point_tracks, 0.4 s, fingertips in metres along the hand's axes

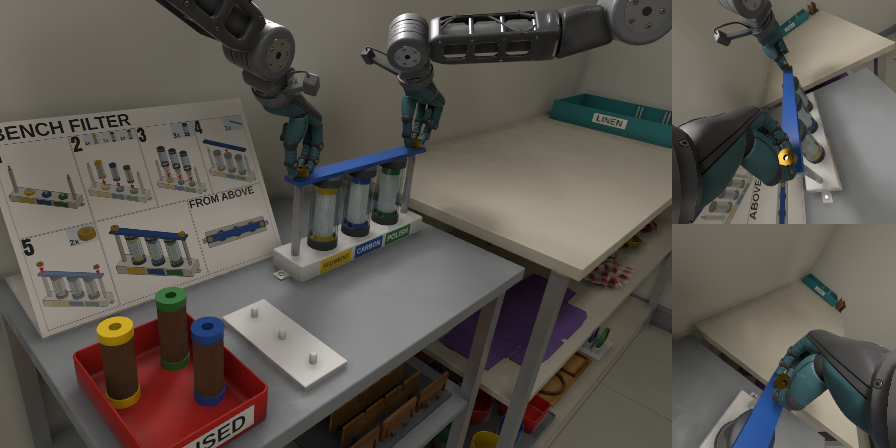R 159 -174 1044, -9 89 45, 62 -30 72, 20, tips 16 28 124, 24 61 125, 6 65 125, -10 43 56. L -59 -93 836, -9 89 44, -44 36 -82, 21, tips 15 -27 124, 24 -64 125, 6 -63 125, -11 -43 55. Base. Camera 487, 9 -90 -44
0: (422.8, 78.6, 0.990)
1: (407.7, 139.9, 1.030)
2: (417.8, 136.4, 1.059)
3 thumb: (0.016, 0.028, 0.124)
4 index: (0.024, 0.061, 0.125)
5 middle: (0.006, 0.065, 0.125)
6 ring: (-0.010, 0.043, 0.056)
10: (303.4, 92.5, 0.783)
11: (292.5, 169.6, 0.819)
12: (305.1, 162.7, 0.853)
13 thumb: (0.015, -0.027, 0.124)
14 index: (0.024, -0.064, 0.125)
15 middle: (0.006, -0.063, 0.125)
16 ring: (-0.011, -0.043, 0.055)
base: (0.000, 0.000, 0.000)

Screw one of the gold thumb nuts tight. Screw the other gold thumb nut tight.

0: (422.5, 78.6, 0.988)
1: (407.6, 140.9, 1.023)
2: (418.3, 135.9, 1.061)
3 thumb: (0.015, 0.023, 0.124)
4 index: (0.023, 0.067, 0.125)
5 middle: (0.007, 0.070, 0.125)
6 ring: (-0.010, 0.042, 0.057)
10: (304.2, 93.4, 0.783)
11: (293.5, 171.6, 0.815)
12: (306.1, 162.6, 0.858)
13 thumb: (0.015, -0.023, 0.124)
14 index: (0.024, -0.070, 0.125)
15 middle: (0.005, -0.069, 0.125)
16 ring: (-0.011, -0.044, 0.055)
